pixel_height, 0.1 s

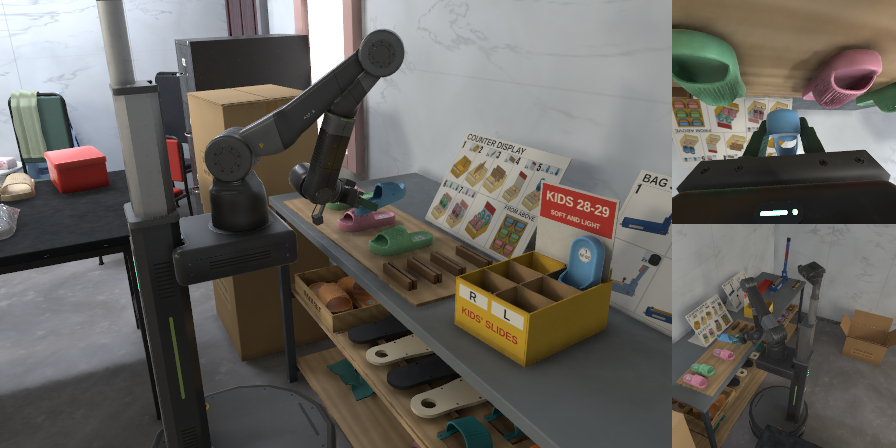R 70 511 1511, 72 49 49, -59 7 80, 41. Base. Camera 621, -1 35 94, 100 4 0

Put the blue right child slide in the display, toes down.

R369196134500486487496 B500500500
